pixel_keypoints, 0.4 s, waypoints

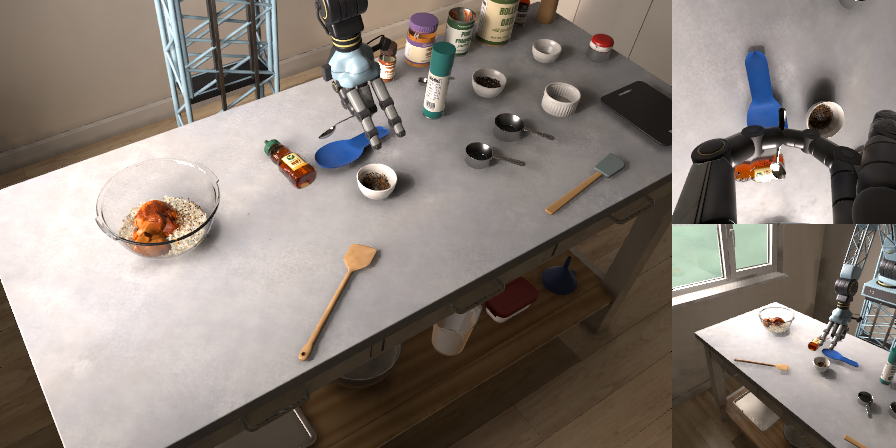R 49 -241 1461, 14 69 71, 52 56 -64, 0, tips 0 -12 158, 30 118 163, 0 5 160, -30 117 163. Camera 1959, 3 -67 -74

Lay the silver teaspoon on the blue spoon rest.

R538275543529334545538342546t500502499i500502499m500496497
